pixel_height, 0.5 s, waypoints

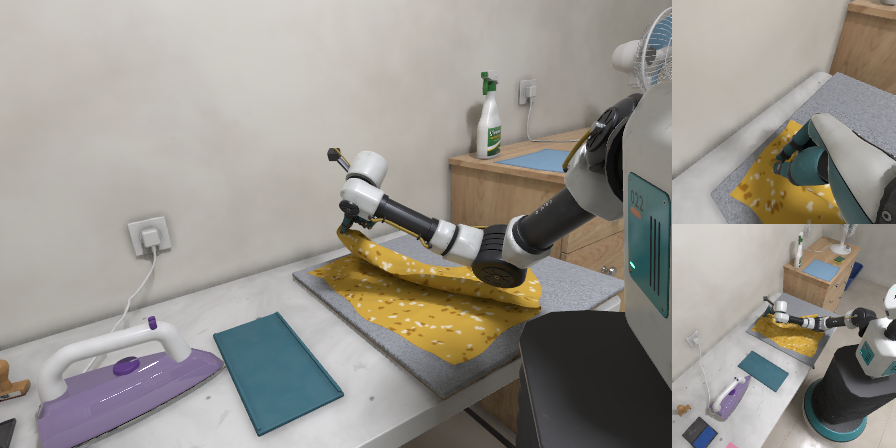R -7 350 962, -54 82 21, 56 15 81, 0, tips 14 40 125, 16 52 126, 6 45 63, -10 43 56, -22 42 51. Camera 491, -3 33 94, 100 9 0

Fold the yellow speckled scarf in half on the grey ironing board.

R357206182519509490500t505535483i507468482m500499501r500500500l500500500
